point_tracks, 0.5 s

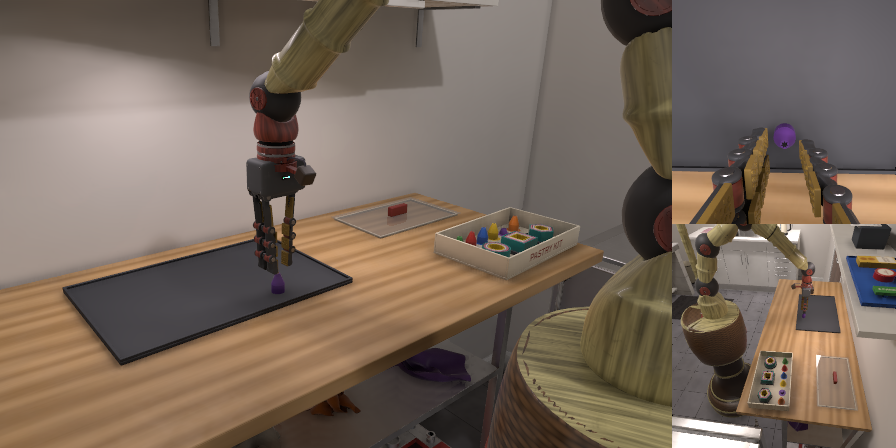R -104 58 947, -2 94 33, 72 -21 66, 28. Base. Camera 446, 2 -94 -33
0: (275.7, 190.6, 0.908)
1: (265.5, 259.3, 0.931)
2: (287.2, 252.5, 0.963)
base: (0.000, 0.000, 0.000)

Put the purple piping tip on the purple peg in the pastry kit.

0: (275.7, 210.4, 0.920)
1: (265.8, 277.7, 0.944)
2: (287.3, 270.3, 0.975)
